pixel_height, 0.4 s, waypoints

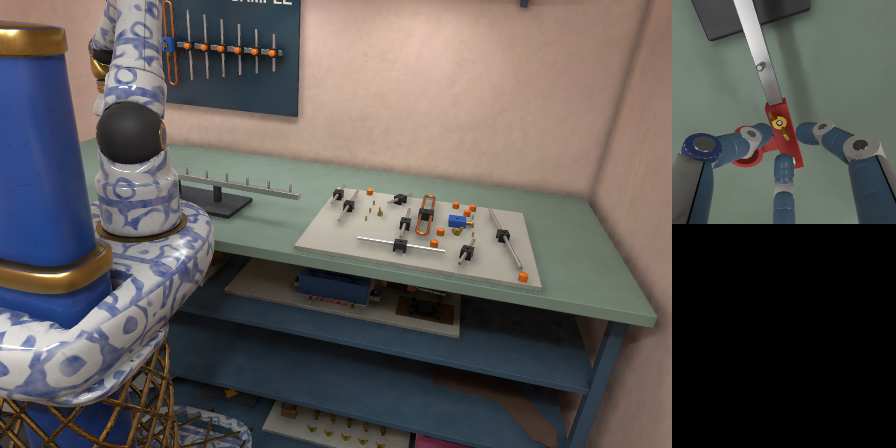R -565 386 1264, 0 100 -1, -89 -1 -45, 25, tips 0 -20 147, 18 10 147, -17 10 147. Base. Camera 500, 2 41 91, 100 -6 0

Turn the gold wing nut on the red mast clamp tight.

R118148113500511500475t500513494i483490491m517491491
